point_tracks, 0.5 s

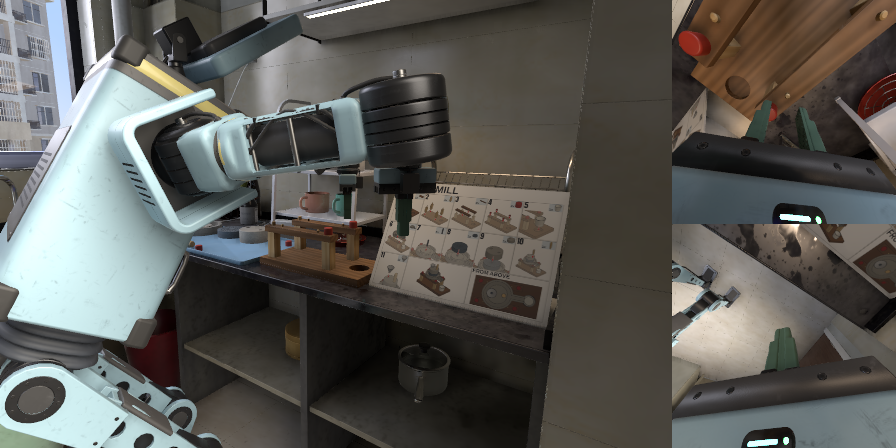R 132 11 790, 0 98 20, 99 -3 12, 0. L 34 -31 1203, 0 98 20, 3 -20 98, 35. Base. Camera 363, 1 -98 -19
0: (403.7, 167.2, 0.766)
1: (397.0, 228.6, 0.789)
2: (406.9, 228.3, 0.791)
10: (346.7, 172.6, 1.179)
11: (346.4, 211.1, 1.230)
12: (346.4, 214.3, 1.176)
base: (0.000, 0.000, 0.000)

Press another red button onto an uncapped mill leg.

0: (403.6, 167.2, 0.767)
1: (396.9, 228.6, 0.789)
2: (406.8, 228.2, 0.791)
10: (321.4, 171.9, 1.264)
11: (319.0, 208.0, 1.313)
12: (323.8, 210.7, 1.262)
